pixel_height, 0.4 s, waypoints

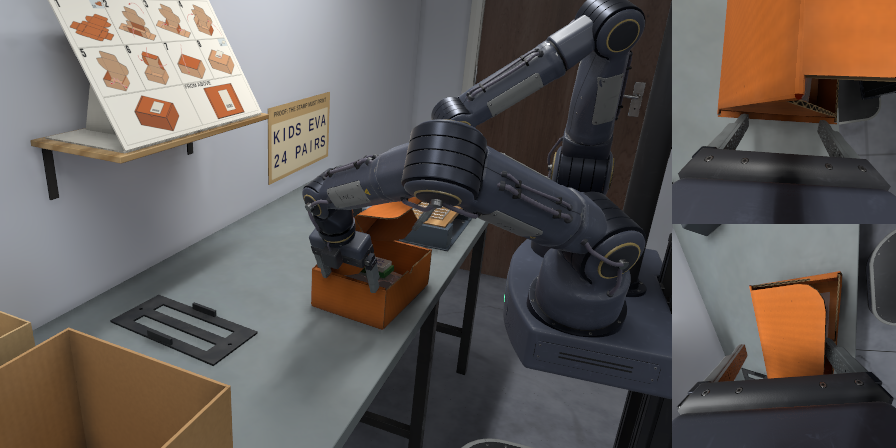R 141 403 1133, -40 88 25, 75 47 -47, 110. L 45 515 1016, 21 91 36, 85 1 -52, 100. Base. Camera 613, 1 37 93, 100 -3 0

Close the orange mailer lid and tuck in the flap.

R404176277486501476466 L349282088498500500501 B500500500
